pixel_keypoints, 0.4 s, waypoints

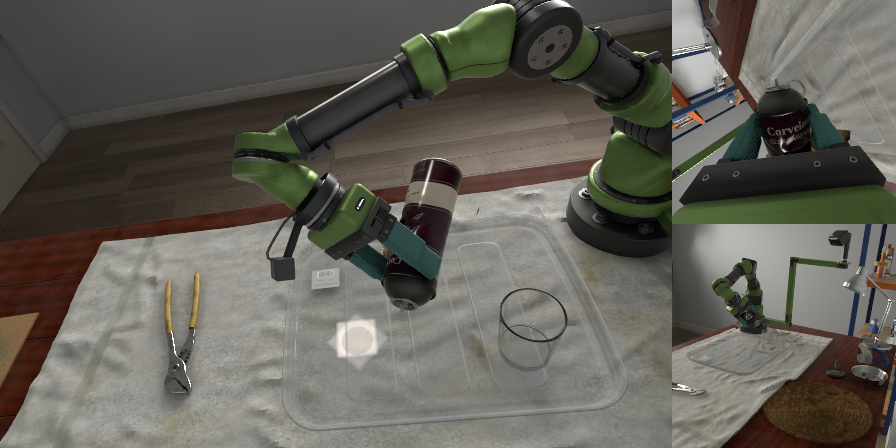R 89 56 526, 79 58 20, -44 31 84, 64. Camera 615, -18 -70 -69

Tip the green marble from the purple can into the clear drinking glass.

R521490540617563474592588471
